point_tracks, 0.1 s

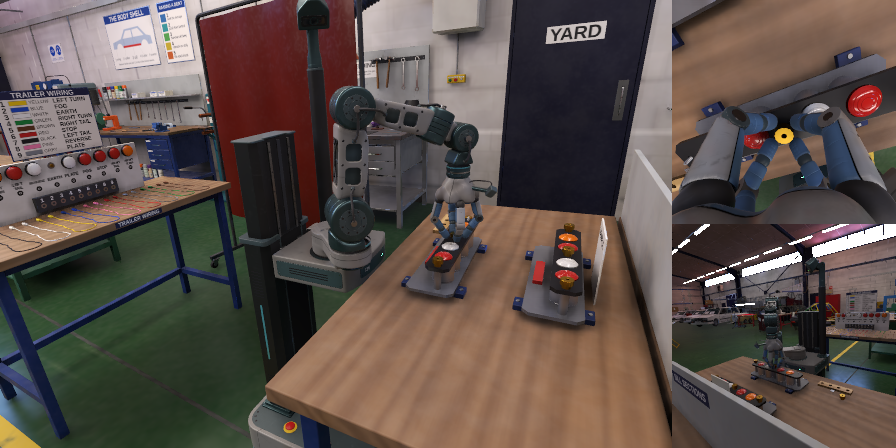R 329 23 1069, 6 93 35, -99 3 11, 30, tips 0 -25 157, 25 0 157, 0 24 157, -25 0 157. Base. Camera 524, -7 -93 -35
0: (456.2, 189.5, 1.027)
1: (463.6, 231.2, 1.066)
2: (444.9, 231.7, 1.072)
3: (0.000, -0.025, 0.157)
4: (0.025, 0.000, 0.157)
5: (0.000, 0.024, 0.157)
6: (-0.025, 0.000, 0.157)
base: (0.000, 0.000, 0.000)

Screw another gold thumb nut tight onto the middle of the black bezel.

0: (456.2, 189.5, 1.027)
1: (462.0, 231.2, 1.067)
2: (446.2, 231.9, 1.070)
3: (0.000, -0.021, 0.157)
4: (0.020, 0.000, 0.157)
5: (0.000, 0.020, 0.157)
6: (-0.021, 0.000, 0.157)
